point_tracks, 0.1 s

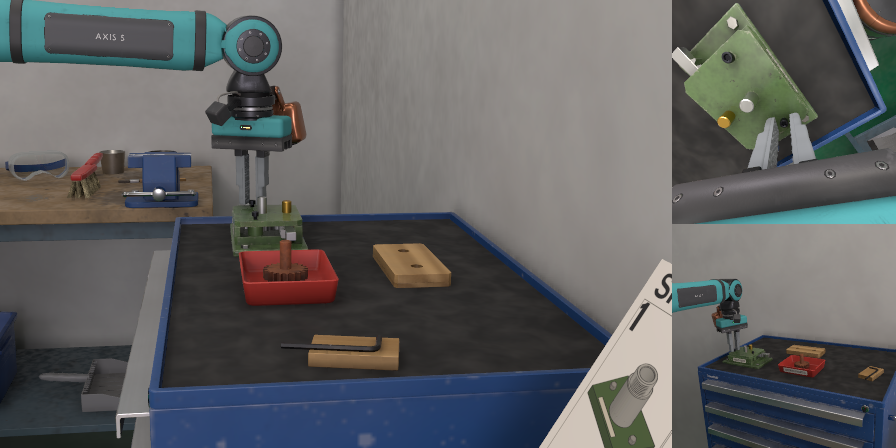R -126 -42 1307, -1 97 23, -96 -7 25, 16. Camera 1277, 1 -97 -23
0: (250.5, 115.6, 1.280)
1: (262.9, 195.9, 1.303)
2: (240.7, 194.5, 1.312)

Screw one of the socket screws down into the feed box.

0: (250.8, 115.3, 1.279)
1: (263.2, 194.2, 1.313)
2: (240.3, 195.6, 1.301)
